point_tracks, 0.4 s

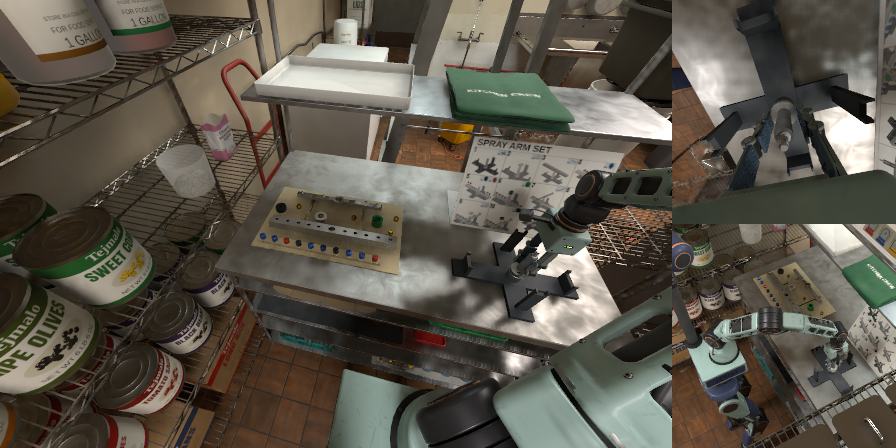R 530 117 699, 0 66 75, 23 -73 64, 41. Base. Camera 677, 0 -66 -75
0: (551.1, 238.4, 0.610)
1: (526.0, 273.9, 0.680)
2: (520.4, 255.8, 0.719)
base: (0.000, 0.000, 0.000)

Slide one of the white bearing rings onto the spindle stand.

0: (546.8, 242.8, 0.622)
1: (522.2, 275.7, 0.695)
2: (517.8, 260.5, 0.728)
